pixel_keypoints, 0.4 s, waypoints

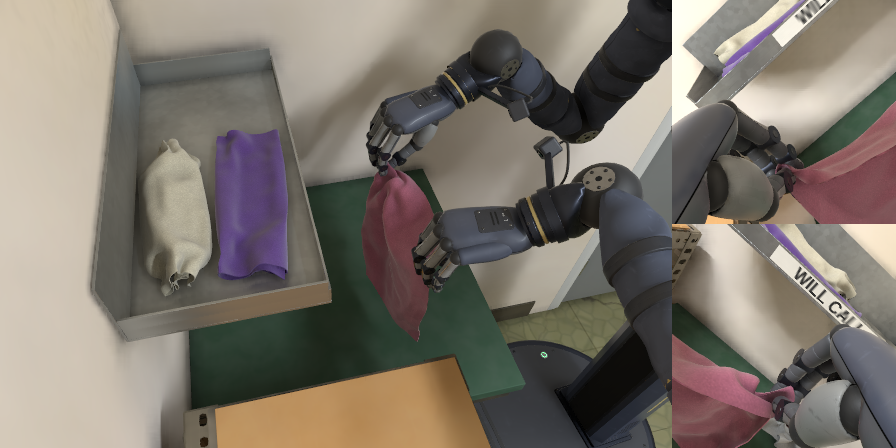R 84 -89 793, -33 71 62, -86 5 -51, 0, tips 14 47 121, 19 58 125, 3 55 124, -13 52 122, -28 55 109. L 127 54 673, -35 61 71, 94 21 28, 0, tips 16 -51 120, 24 -57 126, 4 -52 124, -12 -49 122, -27 -51 109. Camera 818, -1 -64 -76

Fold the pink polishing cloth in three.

R585316500t506522488i501482493m501494497r500500500l500501500 L644474500t504479487i496522491m501507496r500500500l500500500
